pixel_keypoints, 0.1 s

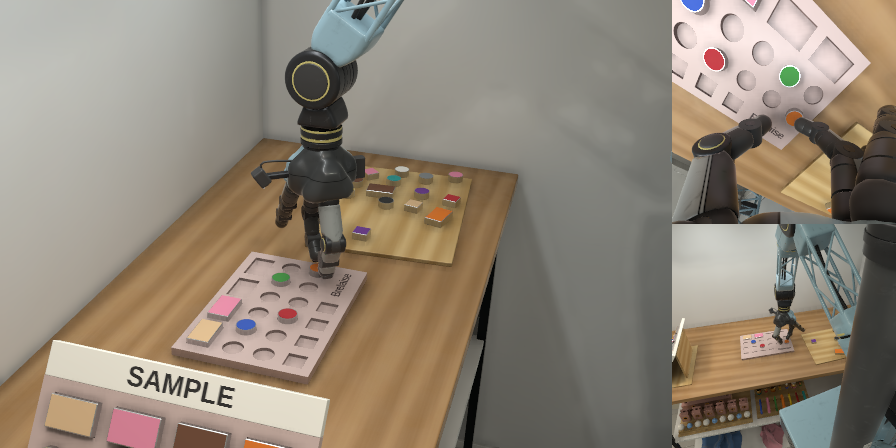R -23 47 1312, -1 91 41, -30 -40 87, 30, tips 0 -29 175, 30 121 161, 0 24 177, -30 120 161. Camera 694, 3 -89 -46

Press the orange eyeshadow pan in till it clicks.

R484447501491570497480547501t500500500i500504497m500503501r500505496
